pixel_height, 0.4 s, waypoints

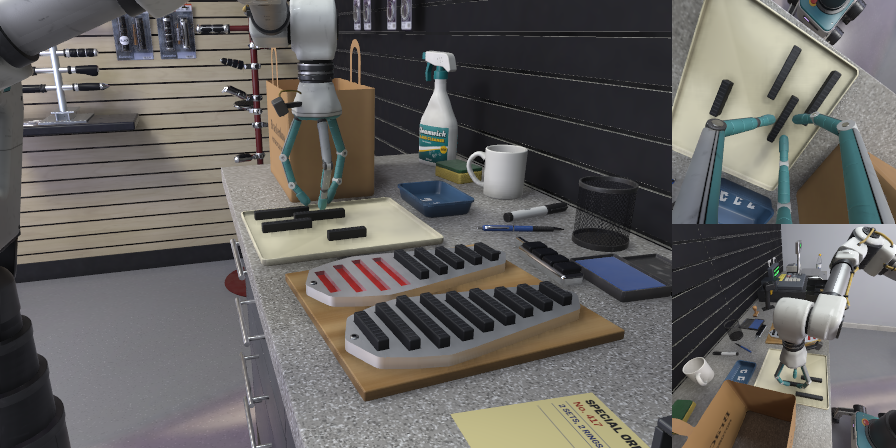R -34 283 945, 0 100 0, -28 0 96, 31, tips 0 -22 199, 19 11 199, -19 11 199. Base. Camera 323, 0 33 94, 100 1 0

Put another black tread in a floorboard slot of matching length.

R318209020t500500500i500500500m500500500
